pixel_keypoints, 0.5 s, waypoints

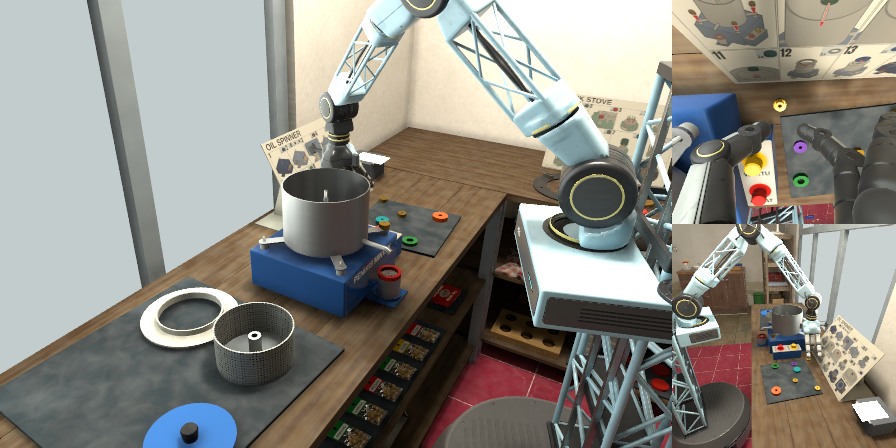R 9 -72 1533, 1 87 49, 59 -40 70, 34, tips 0 -30 176, 30 122 159, 0 28 178, -30 123 158. Base. Camera 755, 1 -89 -46

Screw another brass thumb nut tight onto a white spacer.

R500432518494491521505484513t500501500i500503497m500499500r500502498 B500500500
